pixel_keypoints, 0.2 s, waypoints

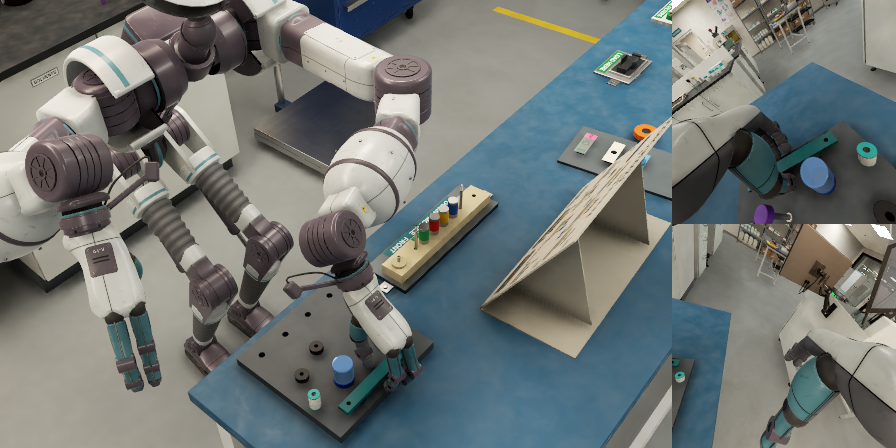R -271 155 1065, 7 72 69, 30 64 -71, 119, tips 21 -14 152, 30 130 154, 6 130 155. L 77 246 1308, 5 73 68, -74 -43 51, 36, tips 21 -30 154, 34 -86 154, 9 -86 154. Base. Camera 1116, -7 -73 -68

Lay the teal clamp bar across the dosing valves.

R281578500t500500500 L543650503531703504558732502t500500500i500499500m500501501 B500500500
